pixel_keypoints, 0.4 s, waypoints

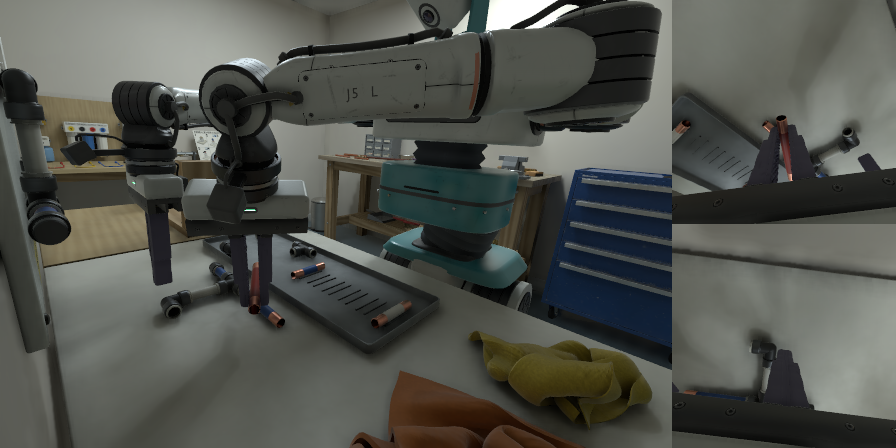R -280 83 504, -6 96 27, -67 -24 71, 0. L -112 97 432, -10 83 55, -98 2 -21, 14. Base. Camera 282, 5 -96 -27

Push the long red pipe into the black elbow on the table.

R320468499329581495325572502 L375532371362655361378646378
